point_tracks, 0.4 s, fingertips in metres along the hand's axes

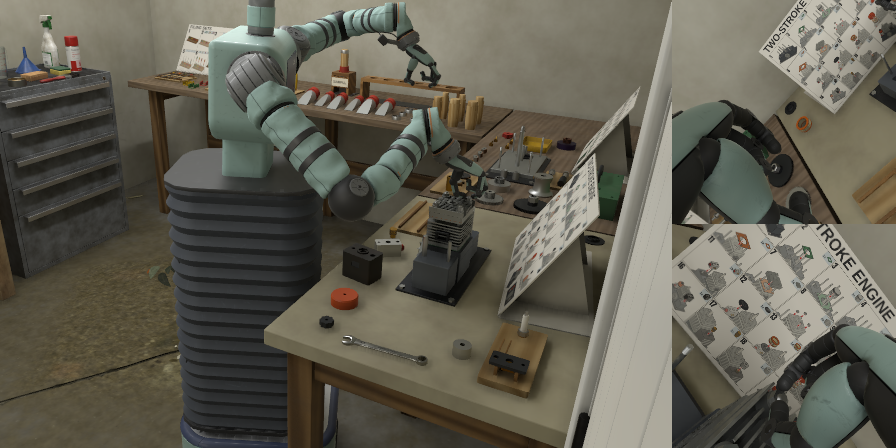R 308 -57 1404, 5 92 40, 98 4 -22, 4, tips 12 27 90, 16 49 93, 6 38 54. L 235 -375 1668, -3 92 40, -88 -21 41, 25, tips 14 -14 91, 13 -65 92, 5 -37 62. Base. Camera 694, 3 -91 -41
0: (470.0, 148.2, 1.356)
1: (462.9, 198.2, 1.406)
2: (473.4, 198.5, 1.401)
3 thumb: (0.012, 0.027, 0.090)
4 index: (0.016, 0.049, 0.093)
5 middle: (0.006, 0.038, 0.054)
10: (424.3, 41.3, 1.620)
11: (412.7, 85.5, 1.678)
12: (428.1, 87.5, 1.659)
13 thumb: (0.014, -0.014, 0.091)
14 index: (0.013, -0.065, 0.092)
15 middle: (0.005, -0.037, 0.062)
base: (0.000, 0.000, 0.000)

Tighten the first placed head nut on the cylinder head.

0: (469.7, 148.7, 1.358)
1: (463.3, 198.5, 1.408)
2: (472.1, 199.5, 1.399)
3 thumb: (0.019, 0.049, 0.077)
4 index: (0.021, 0.027, 0.075)
5 middle: (0.006, 0.038, 0.053)
10: (424.4, 41.3, 1.619)
11: (412.7, 85.5, 1.677)
12: (428.2, 87.5, 1.658)
14 index: (0.013, -0.065, 0.091)
15 middle: (0.005, -0.037, 0.061)
